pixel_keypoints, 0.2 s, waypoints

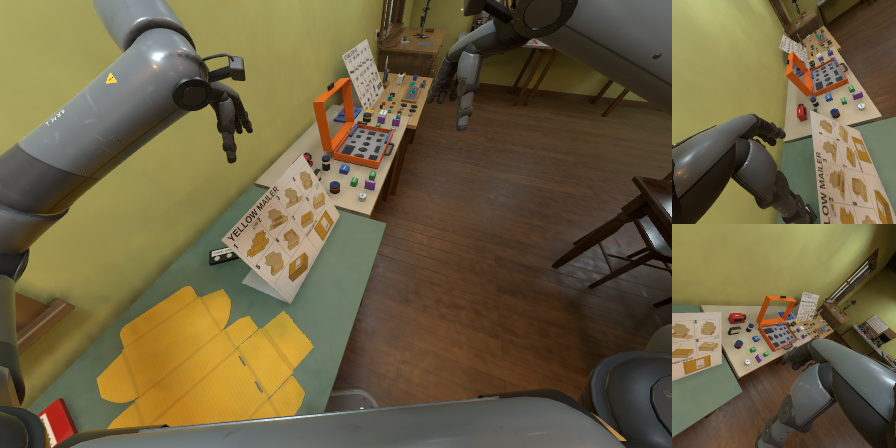R 208 -214 415, 0 66 76, -7 -75 65, 96, tips 17 -13 122, 29 106 123, 6 107 125, -18 107 121. L -207 -175 471, 0 66 75, 7 75 -65, 96, tips 17 13 122, 29 -106 123, 6 -107 125, -18 -107 121. Base. Head -4 49. Camera 710, 0 -66 -75

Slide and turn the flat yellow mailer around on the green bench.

R639199505622348504597309504 L377277503394397503406355503 B500500534
